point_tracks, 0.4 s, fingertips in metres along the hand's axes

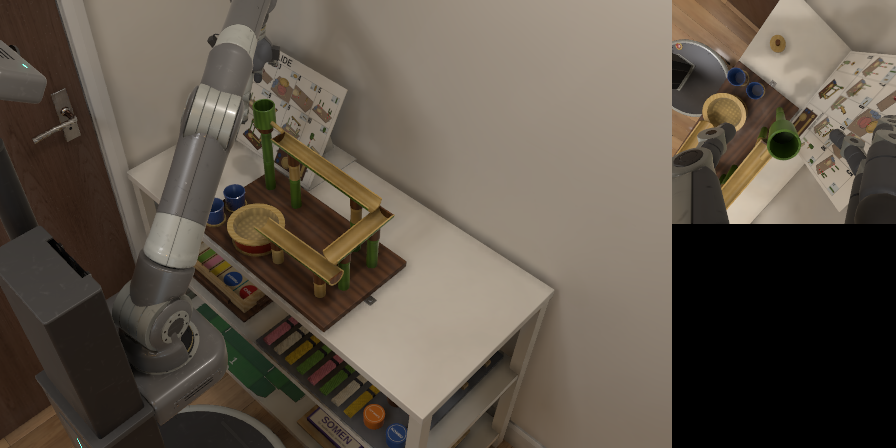R -208 -319 1773, -11 64 76, 17 -74 65, 129, tips 0 -78 176, 30 121 160, 0 74 178, -30 124 157. Base. Camera 1371, 0 -70 -71
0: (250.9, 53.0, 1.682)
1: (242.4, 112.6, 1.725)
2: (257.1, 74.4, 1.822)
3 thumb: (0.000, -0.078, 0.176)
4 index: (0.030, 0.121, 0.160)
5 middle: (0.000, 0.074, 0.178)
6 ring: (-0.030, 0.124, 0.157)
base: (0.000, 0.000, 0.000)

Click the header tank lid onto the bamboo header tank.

0: (227.4, 76.2, 1.736)
1: (221.6, 129.7, 1.789)
2: (236.9, 99.1, 1.866)
3 thumb: (0.000, -0.068, 0.175)
4 index: (0.030, 0.124, 0.157)
5 middle: (0.000, 0.055, 0.178)
6 ring: (-0.030, 0.124, 0.158)
